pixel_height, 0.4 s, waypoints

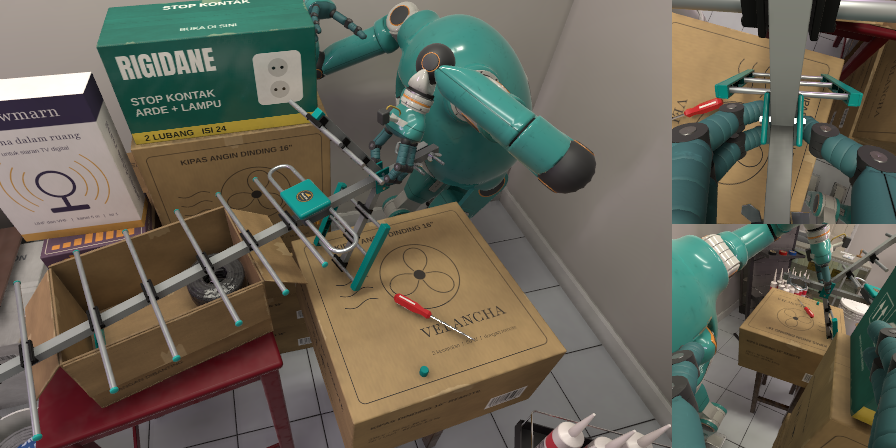R 9 501 1149, 46 27 -85, -81 -26 -53, 126, tips 0 -75 146, 12 74 147, -12 74 147. L 94 597 702, -39 86 -33, -54 7 84, 20, tips 0 17 144, 12 -19 146, -12 -19 146. Camera 865, 0 73 68, 100 0 0

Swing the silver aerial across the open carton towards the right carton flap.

R338033364 L378174267501500499485t500472485i500525490m500525489
